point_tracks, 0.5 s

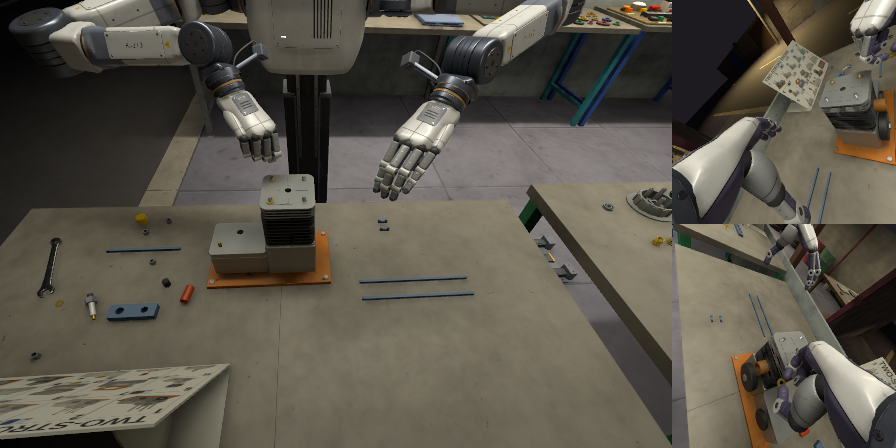R -152 -134 663, -5 69 72, 73 52 -44, 2, tips 17 34 106, 18 58 108, 7 44 71, -10 40 63, -21 39 57. L 116 -84 578, -16 77 61, 63 -40 67, 96, tips 15 19 119, 21 -112 121, 4 -112 122, -12 -113 118, -28 -111 98. Base. Camera 626, 5 -69 -72
0: (254.8, 103.8, 0.576)
1: (259.2, 156.6, 0.668)
2: (265.8, 161.1, 0.658)
3: (0.017, 0.034, 0.106)
4: (0.018, 0.058, 0.108)
5: (0.007, 0.044, 0.071)
6: (-0.010, 0.040, 0.063)
7: (-0.021, 0.039, 0.057)
10: (419.8, 111.9, 0.504)
11: (413.3, 167.9, 0.616)
12: (381.4, 187.2, 0.539)
13: (0.015, 0.019, 0.119)
14: (0.021, -0.112, 0.121)
15: (0.004, -0.112, 0.122)
16: (-0.012, -0.113, 0.118)
17: (-0.028, -0.111, 0.098)
base: (0.000, 0.000, 0.000)

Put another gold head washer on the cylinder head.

0: (298.4, 107.3, 0.532)
1: (297.0, 163.8, 0.622)
2: (304.1, 168.2, 0.614)
3: (0.017, 0.035, 0.106)
4: (0.018, 0.056, 0.107)
6: (-0.010, 0.041, 0.064)
10: (419.9, 111.8, 0.504)
11: (413.3, 167.9, 0.616)
12: (381.4, 187.1, 0.539)
17: (-0.028, -0.110, 0.098)
